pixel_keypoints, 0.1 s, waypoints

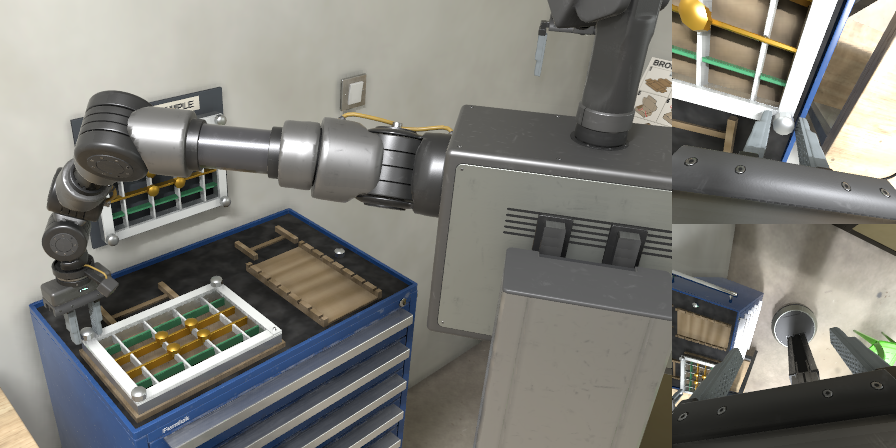R 427 -274 1237, -3 87 49, 96 15 -22, 110. L -460 199 1264, -2 87 49, -70 33 -63, 31. Base. Camera 850, 3 -87 -49

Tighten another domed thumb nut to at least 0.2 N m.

R748170500 L241578501 B500500500
